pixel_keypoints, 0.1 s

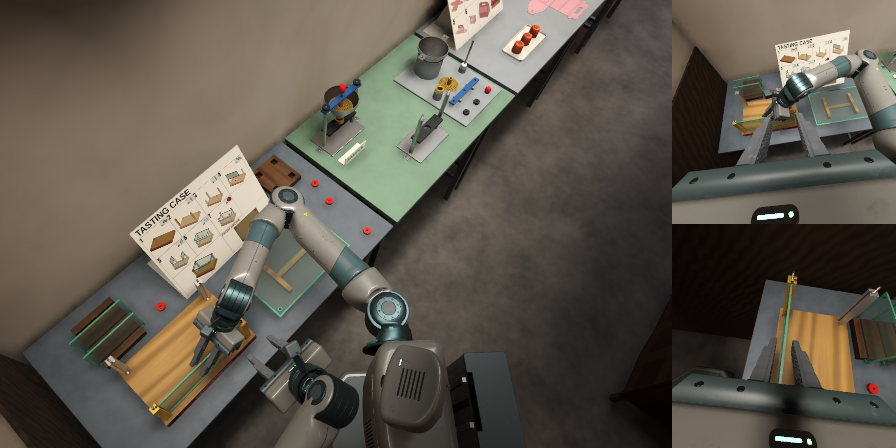R -366 382 1241, -47 78 41, -75 -59 28, 28. L -152 265 968, -56 -9 82, 67 -62 39, 45. Base. Camera 1437, 6 -48 -87

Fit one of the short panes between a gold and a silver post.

R376653468366709470353690470 L454717500438670500416704500 B500500500
